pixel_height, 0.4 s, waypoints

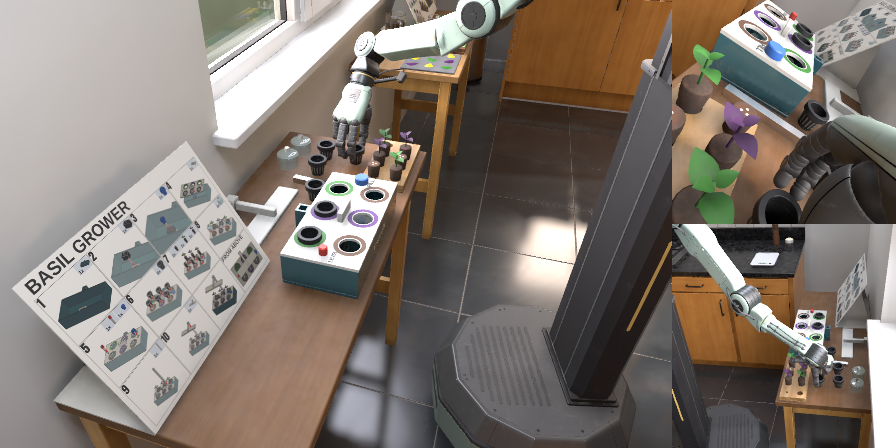R 50 685 1256, 0 100 0, -48 0 -88, 61, tips 19 16 148, 31 96 150, 8 96 150, -13 49 80. Base. Camera 730, 0 60 80, 100 1 0

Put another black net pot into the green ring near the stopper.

R355146045500500500491t500505500i500495500m500495500r500500500 B500500500
